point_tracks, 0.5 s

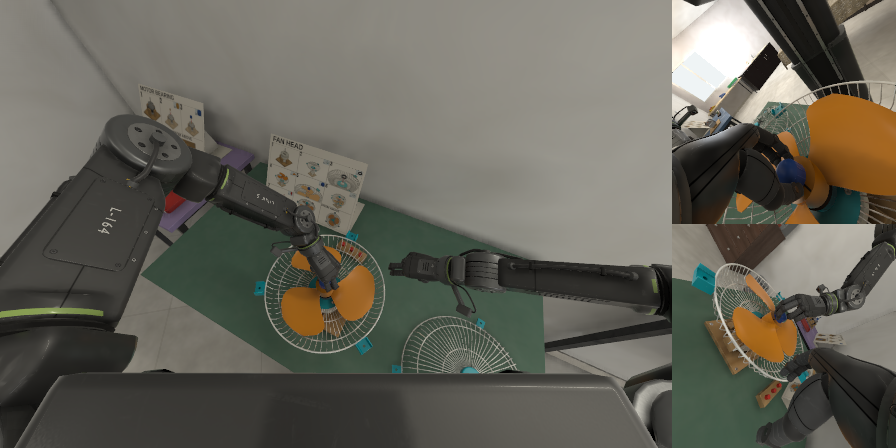R 192 138 608, -2 32 95, -96 -26 7, 64, tips 13 1 105, 19 77 106, 6 78 106, -8 34 56, -18 33 50. L -30 161 623, 6 59 81, -65 -59 48, 23, tips 15 -20 104, 21 -56 105, 4 -55 105, -8 -34 48, -18 -34 44. Base. Head 0 54. Camera 788, 0 -58 -81
0: (422.9, 268.3, 0.494)
1: (421.0, 278.1, 0.605)
2: (390.5, 269.7, 0.611)
3: (0.013, 0.001, 0.105)
4: (0.019, 0.077, 0.106)
5: (0.006, 0.078, 0.106)
6: (-0.008, 0.034, 0.056)
7: (-0.018, 0.033, 0.050)
10: (319.2, 261.5, 0.526)
11: (319.4, 275.4, 0.634)
12: (329.1, 286.5, 0.613)
13: (0.015, -0.020, 0.104)
14: (0.021, -0.056, 0.105)
15: (0.004, -0.055, 0.105)
16: (-0.008, -0.034, 0.048)
17: (-0.018, -0.034, 0.044)
base: (0.000, 0.000, 0.000)
head: (0.001, 0.949)

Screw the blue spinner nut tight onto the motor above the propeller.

0: (423.6, 268.8, 0.494)
1: (421.5, 278.5, 0.604)
2: (391.0, 270.1, 0.610)
4: (0.020, 0.077, 0.105)
5: (0.006, 0.079, 0.106)
10: (321.7, 261.8, 0.526)
11: (326.5, 276.6, 0.630)
12: (320.9, 284.9, 0.616)
13: (0.015, -0.047, 0.095)
14: (0.019, -0.045, 0.101)
15: (0.005, -0.045, 0.100)
16: (-0.008, -0.035, 0.047)
17: (-0.018, -0.035, 0.043)
head: (0.004, 0.950)
